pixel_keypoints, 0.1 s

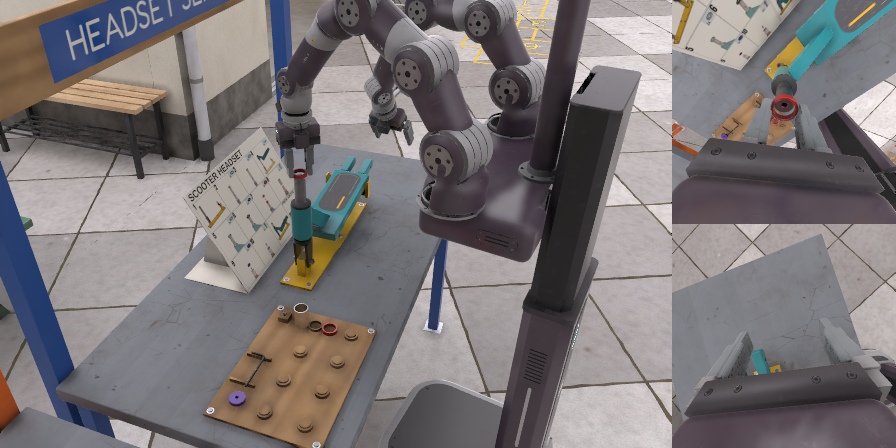R 176 -265 1832, 27 44 86, 87 27 -41, 94. L -87 -129 1450, 1 83 56, 96 -17 23, 36. Base. Camera 1008, -1 -83 -55

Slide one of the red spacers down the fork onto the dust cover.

R549333500 L461355504472422503455426505 B500500500
